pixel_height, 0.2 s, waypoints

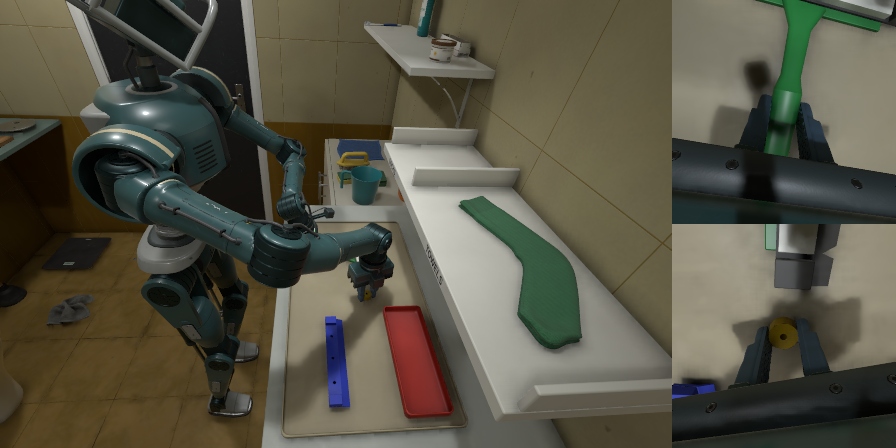R 123 687 538, 1 100 -1, 92 -1 39, 27. L -9 681 675, 41 91 5, 10 1 -100, 26. Base. Camera 704, 3 63 77, 100 -5 0

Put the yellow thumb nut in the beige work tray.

R366294016500501501511 L320255023500501500474 B500500500
